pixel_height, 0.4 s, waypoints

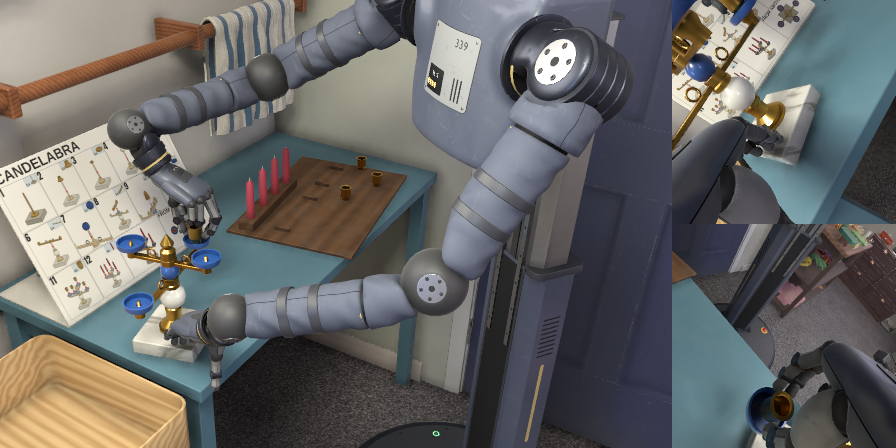R -249 699 1205, 0 100 0, 98 0 -22, 32, tips 15 23 124, 24 70 125, 6 71 126, -10 40 66, -22 39 59. L -212 846 1000, -17 98 8, 51 16 -84, 96, tips 15 12 123, 21 -106 124, 4 -106 125, -13 -107 122, -28 -104 102. Base. Camera 882, 1 49 87, 100 -3 0

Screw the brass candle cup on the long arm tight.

R194227182500499500489t500506500i500495500m500494500r500500500l500500500 L201360032500500500499t500500500i500501500m500500501 B500500500
